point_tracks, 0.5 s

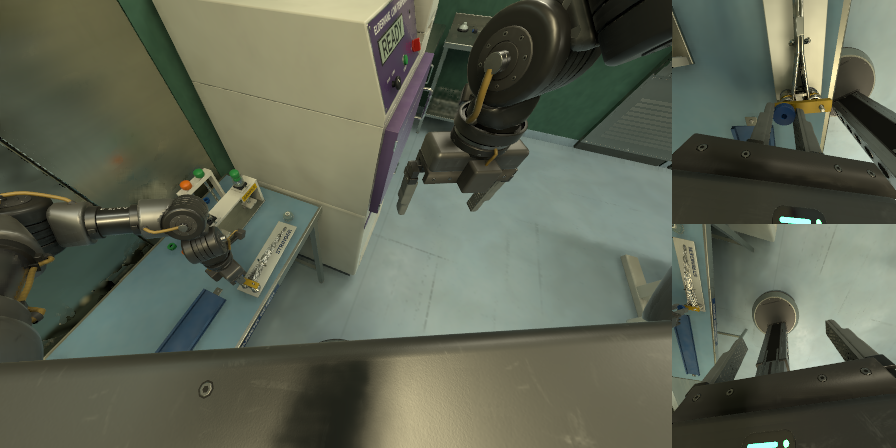R 168 -32 366, 0 55 83, 100 -5 3, 110. L -305 164 693, 0 55 83, 78 52 -35, 28. Camera 1624, 0 -55 -83
0: (476.4, 140.1, 0.266)
1: (398.2, 205.0, 0.364)
2: (476.4, 201.6, 0.368)
10: (220.1, 259.6, 0.594)
11: (241.4, 280.5, 0.685)
12: (231.8, 271.3, 0.702)

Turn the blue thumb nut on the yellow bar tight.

0: (476.9, 140.0, 0.266)
1: (398.6, 204.8, 0.364)
2: (476.8, 201.6, 0.368)
10: (220.4, 259.6, 0.594)
11: (233.5, 281.6, 0.683)
12: (240.1, 270.2, 0.704)
